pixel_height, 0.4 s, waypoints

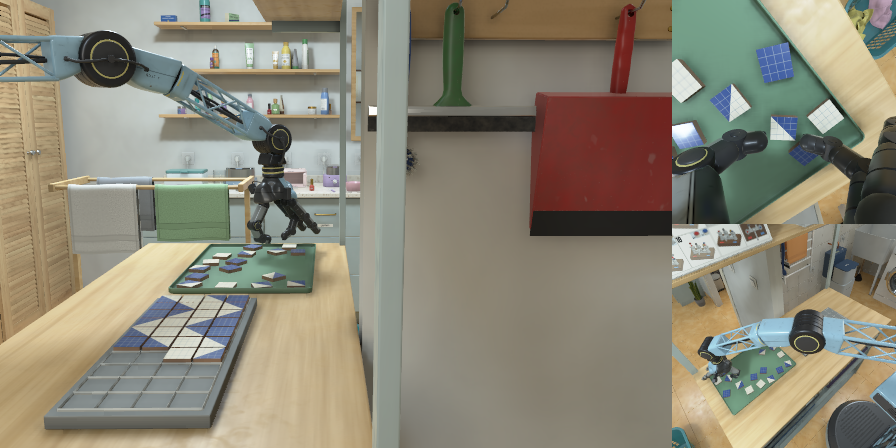R -165 322 1528, 2 100 2, 71 -3 71, 38, tips 0 -32 158, 30 125 157, 0 30 160, -30 125 157. Camera 364, 0 18 98, 100 0 0

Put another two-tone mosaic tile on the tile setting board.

R276249013500501500501t500500500i500499500m500500500r500501500
